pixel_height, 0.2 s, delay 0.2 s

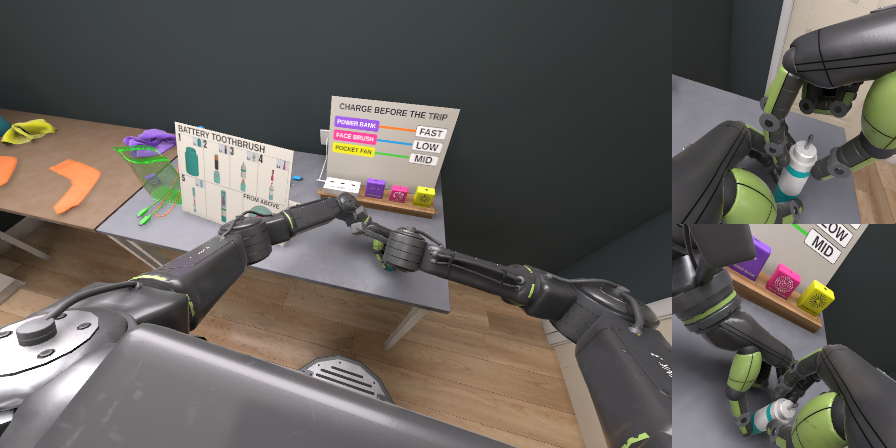R 161 543 315, -1 100 2, 50 -1 86, 17, tips 14 31 123, 23 62 125, 5 65 125, -10 43 56, -22 42 51. L 164 596 316, 19 64 -74, -97 0 -26, 18, tips 15 -28 124, 23 -60 125, 7 -62 125, -10 -43 56, -22 -42 50. Base. Camera 619, 0 79 62, 100 0 0

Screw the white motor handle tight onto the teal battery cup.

R393255073500500501517t501489500i500511500m500511500r500500503l500498502 L391263022500500500485t502482495i499510497m499509497r500500500l501501501 B500500500
